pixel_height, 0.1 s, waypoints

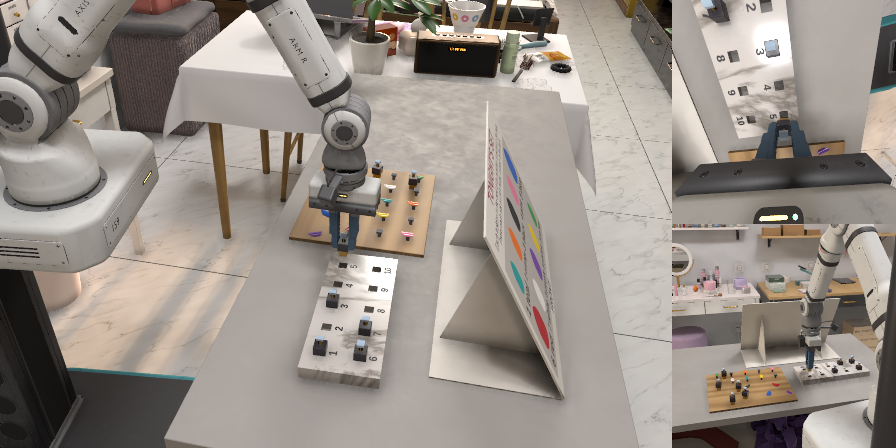R 23 622 843, 0 100 1, -97 0 23, 18. Base. Camera 699, 1 57 82, 100 -1 0

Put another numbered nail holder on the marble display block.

R343246067499493500496 B500500500
